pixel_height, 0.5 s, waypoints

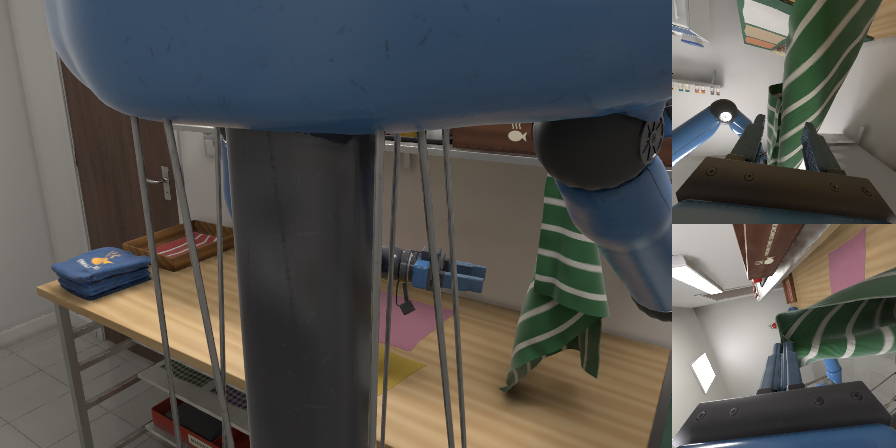R 446 130 960, -70 31 64, 23 95 -21, 2. L 273 433 994, 94 7 -33, 33 0 94, 52. Base. Camera 724, -1 30 95, 100 2 0

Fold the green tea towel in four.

R591123594500500500499 L487280293500497498497 B500500500
